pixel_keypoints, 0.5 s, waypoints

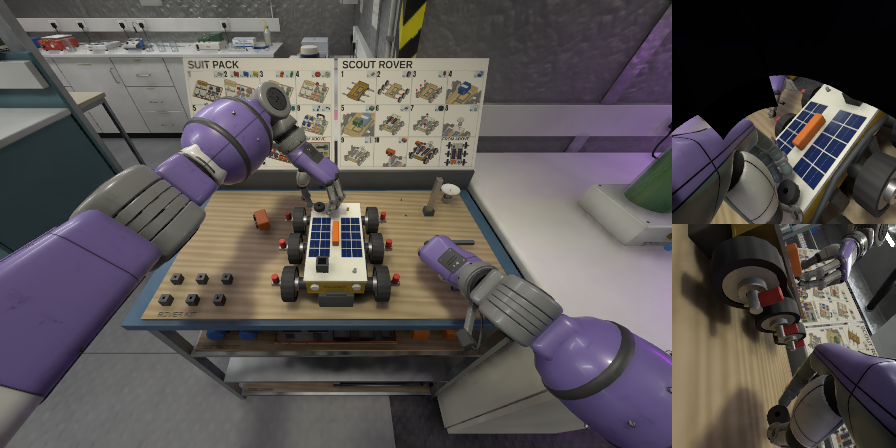R 219 81 541, 30 14 94, -67 -67 31, 10, tips 15 29 124, 16 64 125, 7 44 65, -10 42 57. L -38 -44 559, 0 70 71, -94 -25 25, 35, tips 15 -22 125, 23 -72 125, 7 -72 126, -10 -40 66. Base. Head 0 45. Camera 1322, 0 -71 -70

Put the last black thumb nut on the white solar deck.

R613522509597556501590545497t500510497i501490497m500501499r500501499 L480401500471466502495475498t500500500i500500500m500499500r500500500 B500500500
